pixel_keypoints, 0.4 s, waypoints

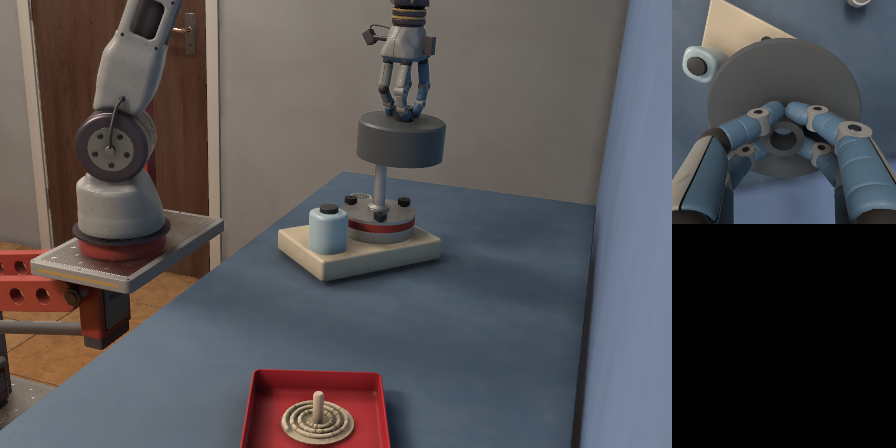R 120 -207 1384, -4 94 34, 55 -26 79, 0, tips 19 -7 146, 18 9 145, -18 16 146, -18 -17 145. Camera 551, 4 -94 -34

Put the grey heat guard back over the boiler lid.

R550276507543376507548374507t499515492i500479489m500476489r500522490
